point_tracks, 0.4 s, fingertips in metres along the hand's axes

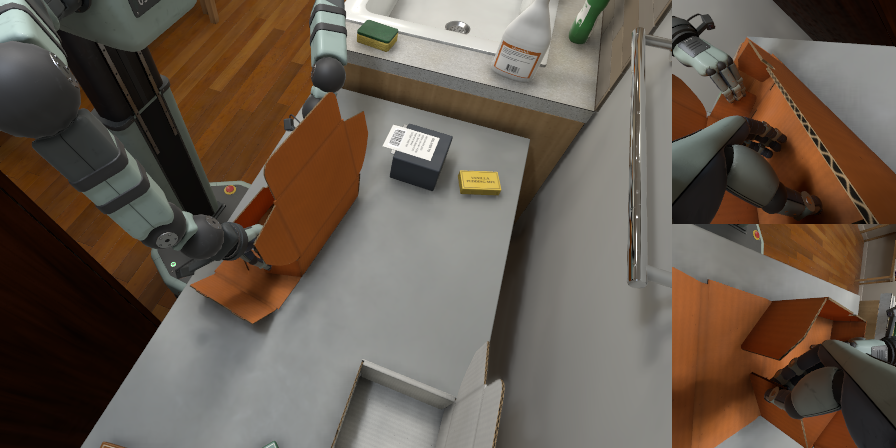R -136 77 813, 47 66 58, 3 -67 74, 0, tips 13 33 104, 18 44 106, 3 43 105, -10 41 100. L -67 -57 936, 10 57 82, 41 -77 48, 67, tips 13 0 105, 17 -81 105, 3 -79 105, -11 -79 102. Base. Camera 773, 0 -54 -84
0: (229.1, 221.4, 0.744)
1: (266.0, 265.3, 0.806)
2: (267.5, 257.9, 0.821)
3 thumb: (0.013, 0.033, 0.104)
4 index: (0.018, 0.044, 0.106)
5 middle: (0.003, 0.043, 0.105)
6 ring: (-0.010, 0.041, 0.100)
10: (296.3, 161.8, 0.838)
11: (314.1, 184.1, 0.957)
12: (297.1, 212.5, 0.914)
13 thumb: (0.013, 0.000, 0.105)
14 index: (0.017, -0.081, 0.105)
15 middle: (0.003, -0.079, 0.105)
16 ring: (-0.011, -0.079, 0.102)
base: (0.000, 0.000, 0.000)

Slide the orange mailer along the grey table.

0: (236.0, 208.7, 0.759)
1: (272.8, 251.5, 0.822)
2: (273.7, 244.5, 0.837)
3 thumb: (0.015, 0.059, 0.091)
4 index: (0.016, 0.023, 0.095)
5 middle: (0.004, 0.042, 0.104)
10: (297.6, 150.8, 0.859)
11: (313.9, 173.1, 0.978)
12: (299.8, 200.4, 0.937)
13 thumb: (0.013, -0.001, 0.105)
14 index: (0.019, -0.075, 0.106)
15 middle: (0.003, -0.078, 0.105)
16 ring: (-0.011, -0.080, 0.102)
